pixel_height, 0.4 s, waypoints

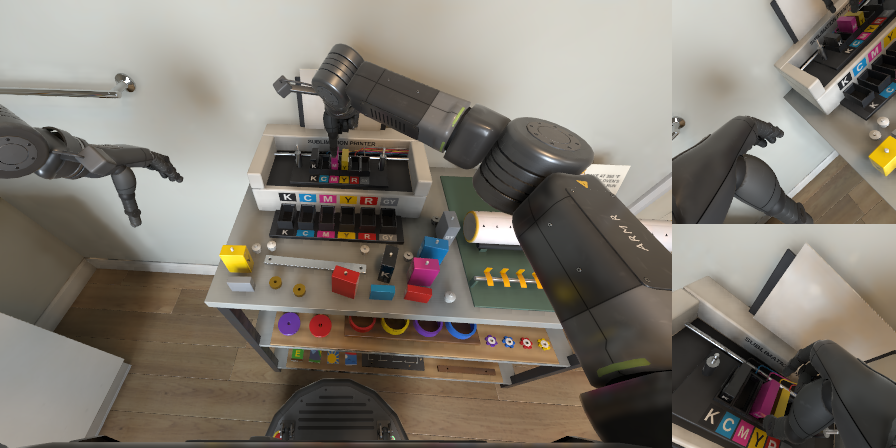R -2 389 562, 0 100 0, 7 0 100, 36, tips 15 11 124, 15 82 125, 7 43 70, -10 40 61, -22 40 55. L -339 368 357, 0 100 0, -25 0 -97, 96, tips 15 12 123, 21 -106 124, 4 -106 125, -13 -107 122, -28 -104 102. Base. Head 0 50. Camera 561, 0 78 62, 100 0 0

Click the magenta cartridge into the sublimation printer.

R334142171500500500487t500512500i500489500m500501505r500500505l501499505 L156196193500500500500 B500500500
